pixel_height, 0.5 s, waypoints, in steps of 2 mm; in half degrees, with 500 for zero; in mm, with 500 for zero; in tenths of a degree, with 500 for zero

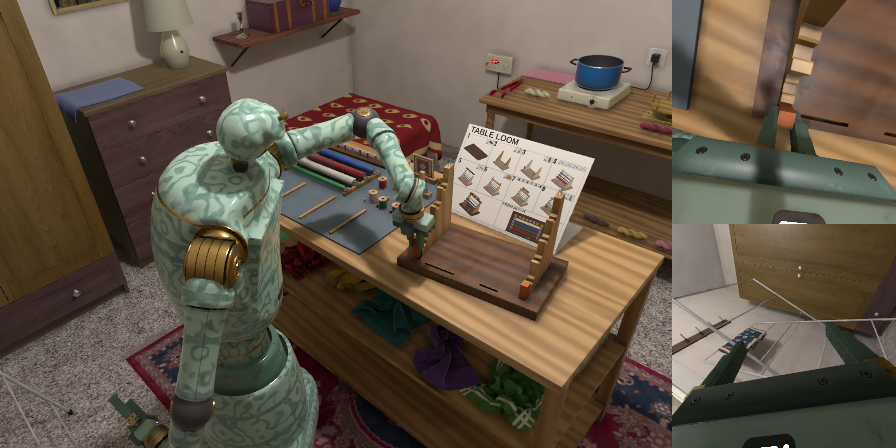R -635 1100 848, -74 -40 54, -8 85 53, 110. L 173 902 1204, 13 98 17, 79 0 -61, 17. Base. Camera 1767, -4 56 83, 100 7 0

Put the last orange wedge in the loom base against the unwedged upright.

R122401334 L415250418500501500483 B500500500
